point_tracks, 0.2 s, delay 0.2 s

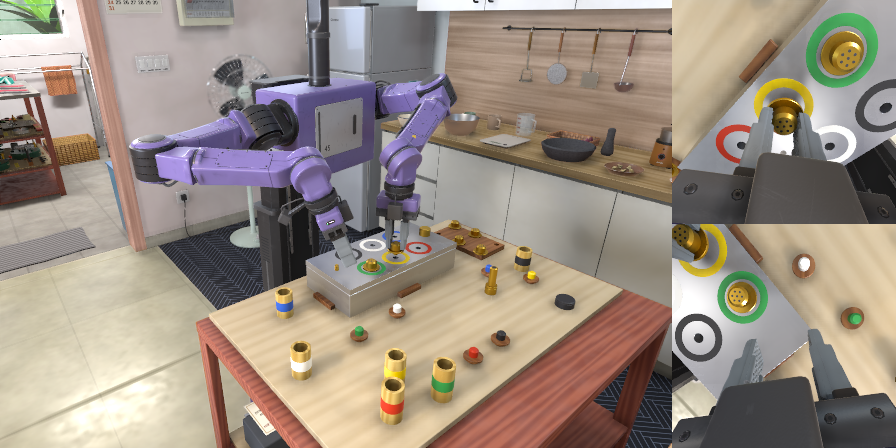R 23 65 998, 38 82 43, 13 41 -90, 47. L 146 44 1107, 1 91 41, -95 -13 30, 23. Base. Camera 634, -1 -91 -42
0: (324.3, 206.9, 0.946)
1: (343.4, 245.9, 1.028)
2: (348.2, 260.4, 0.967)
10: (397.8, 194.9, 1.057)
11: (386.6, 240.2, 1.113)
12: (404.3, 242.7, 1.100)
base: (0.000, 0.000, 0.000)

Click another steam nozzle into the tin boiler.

0: (324.3, 206.9, 0.946)
1: (343.4, 245.8, 1.028)
2: (348.2, 260.4, 0.967)
10: (397.9, 205.5, 1.069)
11: (391.3, 250.3, 1.123)
12: (399.5, 251.5, 1.117)
